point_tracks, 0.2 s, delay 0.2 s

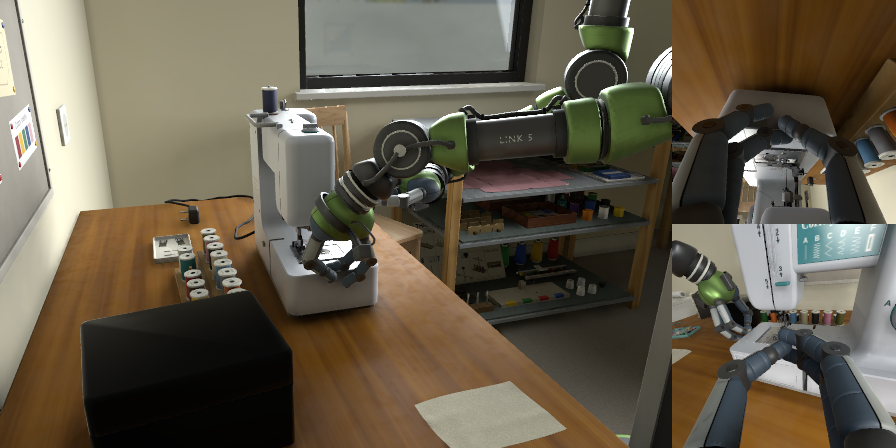R 68 -41 993, -80 26 -54, -60 -27 75, 0, tips 0 0 142, 12 2 145, -12 2 145. L -4 79 839, -12 77 63, -96 9 -28, 0, tips 0 3 140, 12 -19 143, -12 3 133. Base. Camera 433, 0 -94 -34
0: (420.3, 184.8, 1.058)
1: (376.3, 201.3, 0.986)
2: (369.0, 198.6, 1.001)
3: (0.000, 0.000, 0.142)
4: (0.012, 0.002, 0.145)
5: (-0.012, 0.002, 0.145)
10: (341.9, 213.7, 0.764)
11: (325.8, 275.8, 0.837)
12: (338.5, 274.4, 0.842)
13: (0.000, 0.003, 0.140)
14: (0.012, -0.019, 0.143)
15: (-0.012, 0.003, 0.133)
base: (0.000, 0.000, 0.000)

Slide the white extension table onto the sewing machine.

0: (419.4, 185.1, 1.059)
1: (375.5, 201.7, 0.986)
2: (368.0, 199.0, 1.001)
3: (0.000, 0.018, 0.131)
4: (0.012, -0.014, 0.136)
5: (-0.012, -0.013, 0.136)
10: (340.7, 221.2, 0.777)
11: (326.5, 282.3, 0.850)
12: (339.1, 280.6, 0.855)
13: (0.000, -0.001, 0.138)
14: (0.012, -0.019, 0.144)
15: (-0.012, -0.002, 0.143)
